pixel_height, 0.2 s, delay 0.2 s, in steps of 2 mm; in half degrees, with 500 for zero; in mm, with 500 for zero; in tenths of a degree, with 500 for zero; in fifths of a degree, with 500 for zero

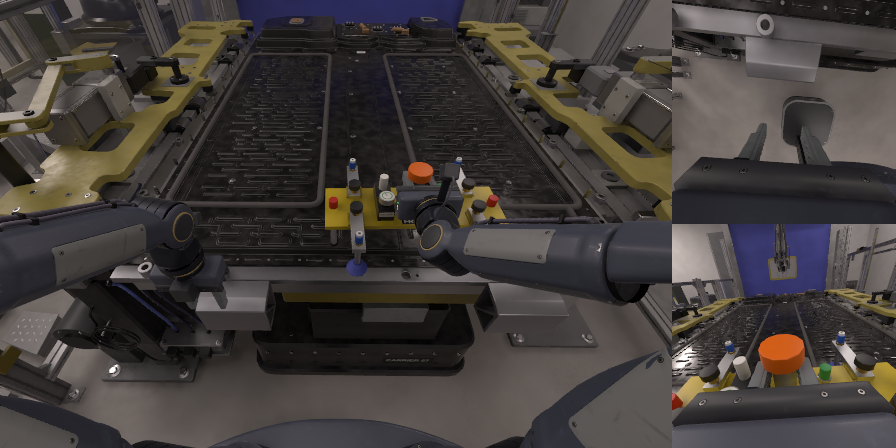R 166 397 510, -1 17 98, 100 0 1, 30. L -250 538 303, 0 100 0, 100 0 0, 48. Base. Head 0 46. Camera 1605, 0 72 69, 100 0 0

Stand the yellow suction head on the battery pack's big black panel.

R416175607500500500470 L207300533500500500500 B557480501 E500501
